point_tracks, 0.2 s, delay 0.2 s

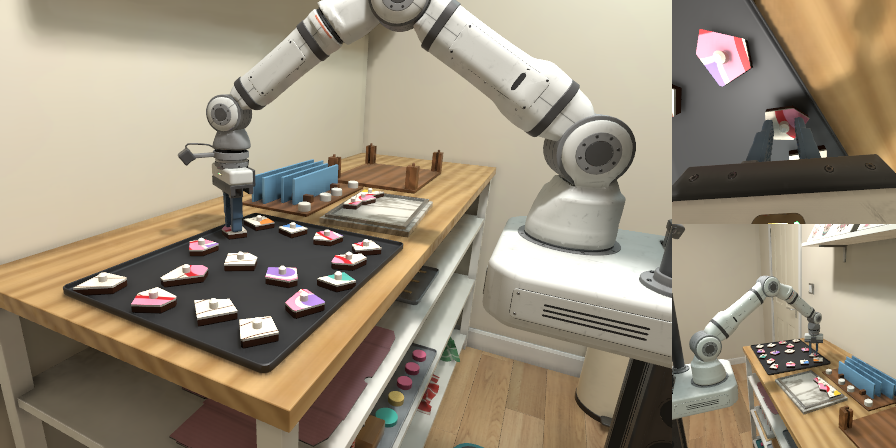R -214 -1 907, -4 95 30, -55 -27 79, 26. Base. Camera 1200, 4 -95 -31
0: (230.5, 165.3, 0.870)
1: (236.6, 225.4, 0.888)
2: (228.6, 219.3, 0.925)
base: (0.000, 0.000, 0.000)

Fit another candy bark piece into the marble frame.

0: (230.6, 165.1, 0.869)
1: (234.3, 223.5, 0.898)
2: (230.6, 220.6, 0.915)
